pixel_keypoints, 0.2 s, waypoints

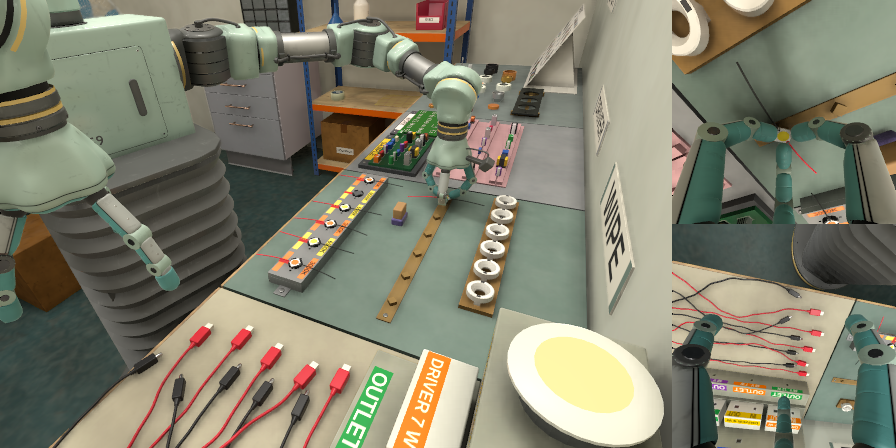R -245 44 403, 6 83 56, 73 -42 54, 142, tips 0 -82 147, 71 41 147, -71 41 147. L 246 -57 870, 6 83 56, -39 54 -75, 17, tips 0 17 133, 15 -8 132, -13 -8 133. Base. Camera 470, -6 -83 -56

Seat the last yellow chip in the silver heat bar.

R211404499174624499339511499 L612358471607440479608433467t500498499i498502499m502502499 B500500500
